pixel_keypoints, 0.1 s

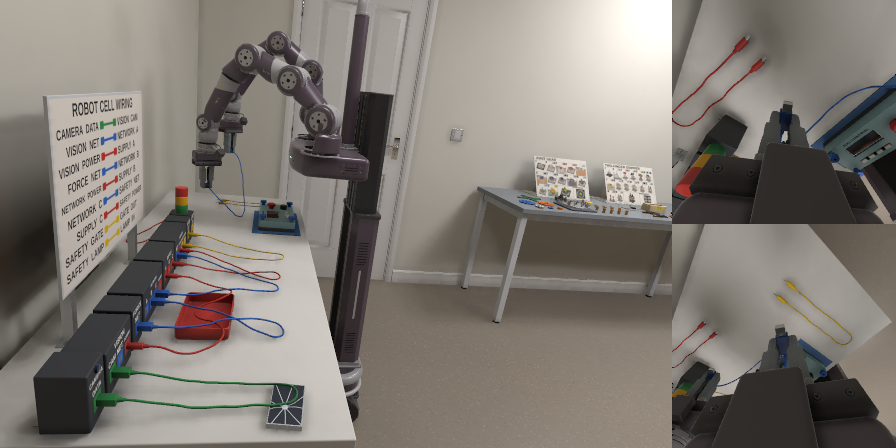R -447 -311 1782, -13 95 29, 54 -18 83, 15. L -478 -146 1563, -12 95 30, 81 -8 58, 15. Base. Camera 1322, 12 -95 -29

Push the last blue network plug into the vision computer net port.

R397343477394387481397387475 L374381467376431465371432469 B500500500
